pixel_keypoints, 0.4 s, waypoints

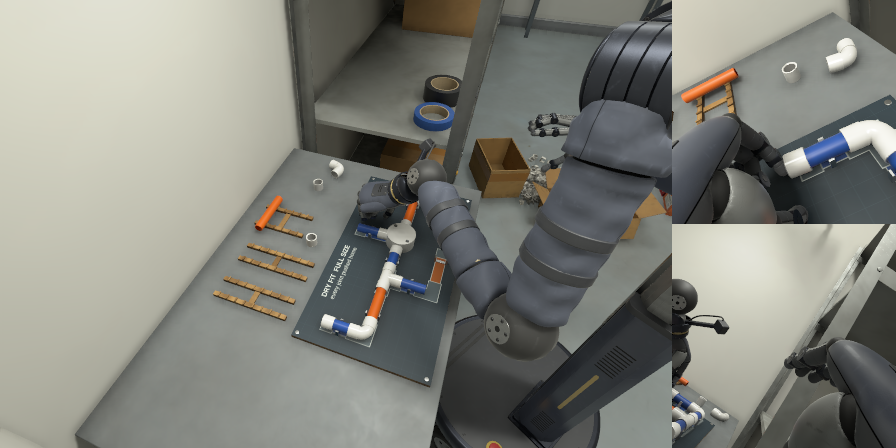R 473 -170 896, -85 27 45, -51 -63 -59, 96, tips 15 -12 123, 21 106 124, 4 106 125, -13 107 122, -28 104 102. L 98 -30 938, 10 49 87, 94 25 -25, 18, tips 15 -24 124, 14 -71 126, 6 -44 74, -10 -41 66, -21 -39 60. Camera 700, -1 -68 -73

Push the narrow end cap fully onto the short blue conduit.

R763358502708414502698359502t500500500i500500500m500500500r500500500l500500500 L541431511548477511536472509t500500500i501502499m500501500r500500500l499500500
